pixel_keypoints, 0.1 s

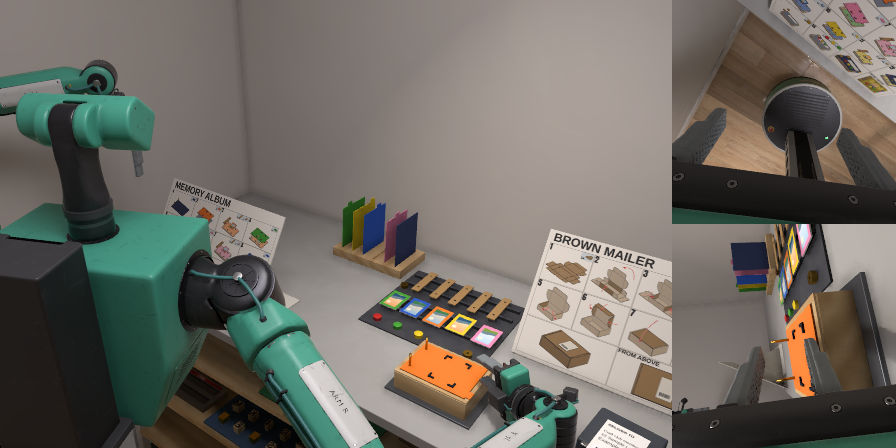R 301 295 1203, -33 -21 92, 21 94 29, 40. L -512 -128 1387, 0 90 44, 98 9 -20, 110. Base. Camera 893, 0 -90 -44

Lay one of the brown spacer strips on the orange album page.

R687762498 L271341500305420500255413500 B500500500
